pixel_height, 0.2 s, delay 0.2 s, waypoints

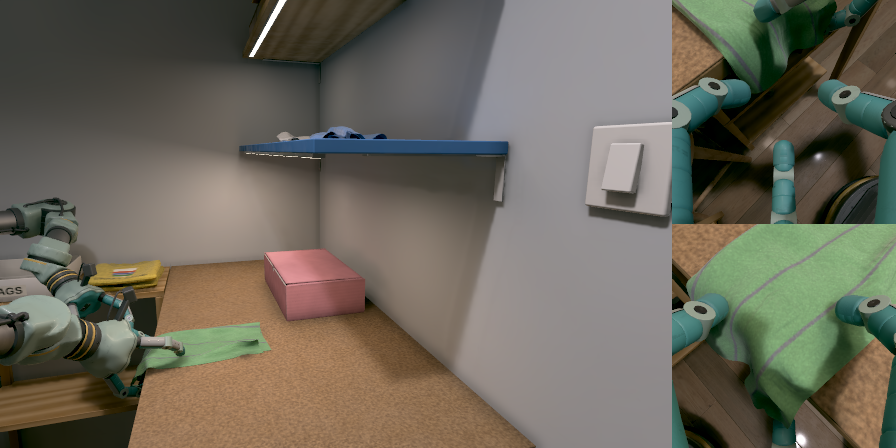R -332 384 726, 38 57 73, 64 41 -65, 82, tips 0 -51 147, 42 24 147, -41 24 147. L -454 376 793, 73 57 -38, -15 -41 -90, 55, tips 0 36 147, 31 -18 147, -31 -18 147. Base. Camera 385, 0 17 99, 100 -1 0

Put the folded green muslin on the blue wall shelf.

R147357007500500501485t500509500i494496500m505497500 L109338009501500501501t500499500i499500500m501501500 B500500500
